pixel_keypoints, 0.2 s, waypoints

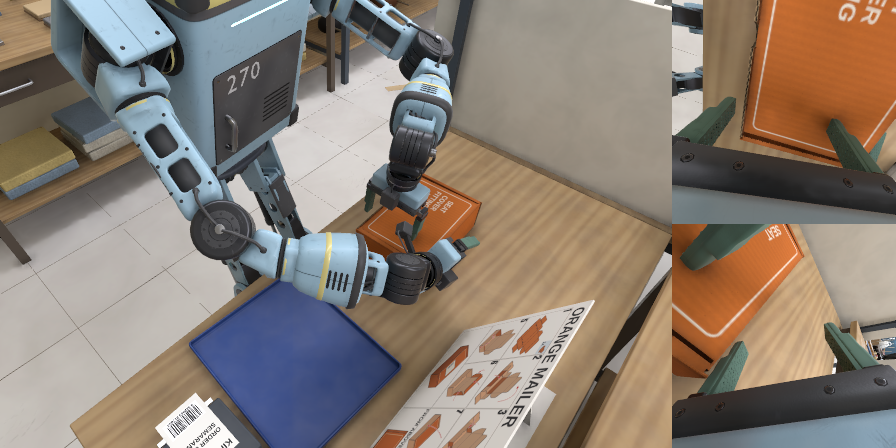R 247 69 917, 64 -11 76, 53 -65 -54, 92. L 121 -9 980, -9 64 77, 77 53 -35, 109. Base. Camera 1582, 0 -69 -73

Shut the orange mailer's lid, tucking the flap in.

R595562452609567448632530478 L571420490575495500542462485 B500500500
